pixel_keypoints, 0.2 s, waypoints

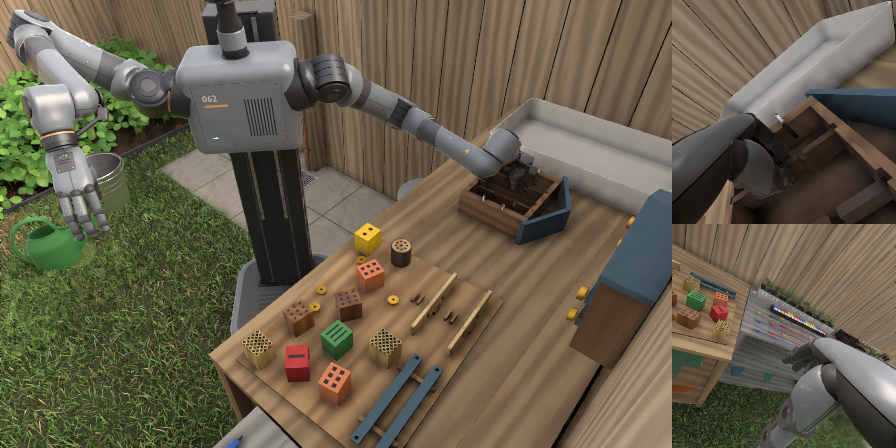R -484 -25 974, 6 73 68, 37 62 -69, 96, tips 17 -13 122, 29 106 123, 6 107 125, -18 107 121. L 520 -117 1378, 10 69 72, -67 58 -46, 1, tips 16 -39 123, 24 -57 125, 6 -57 125, -14 -43 56. Base. Camera 946, -5 -73 -68

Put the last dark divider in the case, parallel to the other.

R238409500262456500264507500t500500500 L685389502676440504678436501t507464481i498520491m500519489r500500500 B500500500
